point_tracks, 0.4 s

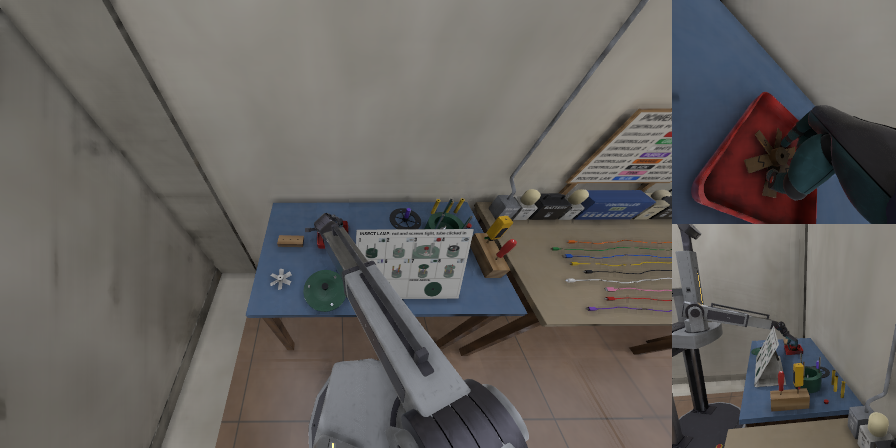R -15 46 1091, 15 65 74, 10 -76 64, 20, tips 15 21 122, 15 74 123, 6 36 87, -9 31 78, -18 33 69. Base. Camera 893, 0 -64 -77
0: (327.6, 215.9, 1.001)
1: (331.6, 235.7, 1.078)
2: (332.4, 229.4, 1.103)
3: (0.015, 0.021, 0.122)
4: (0.015, 0.074, 0.123)
5: (0.006, 0.036, 0.087)
6: (-0.009, 0.031, 0.078)
7: (-0.018, 0.033, 0.069)
base: (0.000, 0.000, 0.000)

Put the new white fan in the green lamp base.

0: (327.6, 214.5, 0.994)
1: (331.6, 234.6, 1.071)
2: (332.5, 228.2, 1.096)
4: (0.015, 0.075, 0.123)
5: (0.007, 0.036, 0.086)
6: (-0.009, 0.031, 0.077)
7: (-0.018, 0.033, 0.071)
